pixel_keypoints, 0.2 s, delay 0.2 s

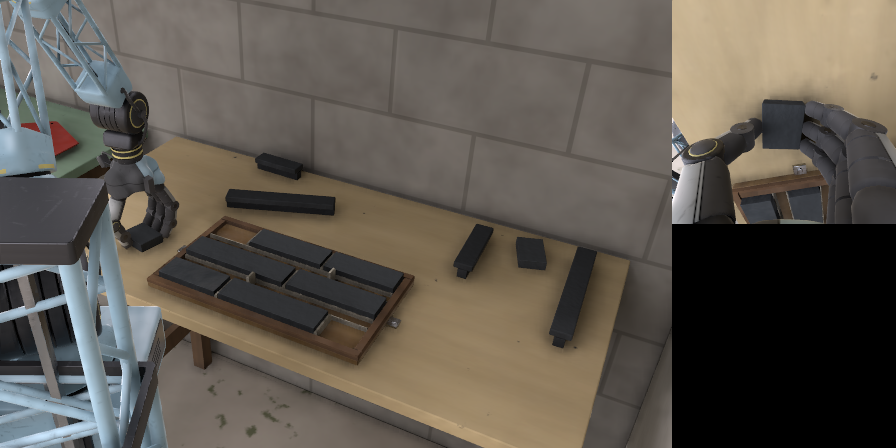R -410 13 1448, -1 82 57, 65 -43 63, 52, tips 0 -41 176, 30 35 178, 0 35 179, -30 34 179. Base. Camera 836, 2 -84 -54

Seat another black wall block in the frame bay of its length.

R298432498296514502316497495t500528492i500487497m500486497r500486496
